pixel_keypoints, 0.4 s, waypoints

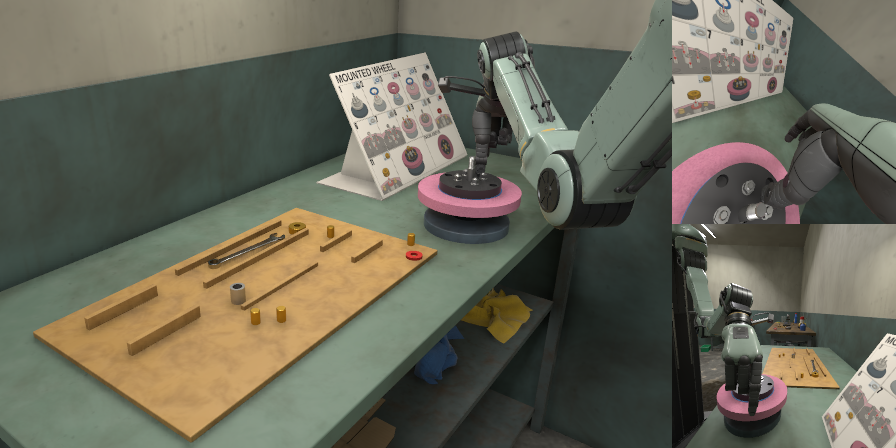R 304 -134 1212, 1 89 45, 30 -43 85, 56, tips 22 6 149, 20 110 150, 8 53 90, -13 49 79. Base. Camera 493, 0 -91 -41

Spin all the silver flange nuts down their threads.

R659320485651417483654396488t496494499m500500500r500500500 B500500500
